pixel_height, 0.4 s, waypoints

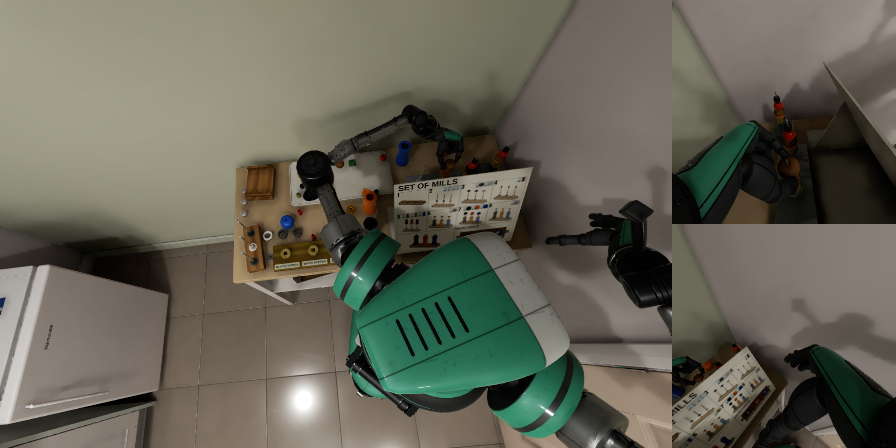R 433 631 216, -32 84 44, 90 13 42, 96, tips 15 -12 123, 21 106 124, 4 106 125, -13 107 122, -28 104 102. L 296 897 557, 18 89 -43, -92 0 -39, 18, tips 15 -23 125, 15 -68 126, 6 -44 69, -10 -41 61, -21 -40 55. Base. Camera 1070, -9 93 36, 100 9 0

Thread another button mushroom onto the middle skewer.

R574229439499500500500t500500500 L446168125501500500485t500495499i501506499m500500501r500500500l500500500 B500500500
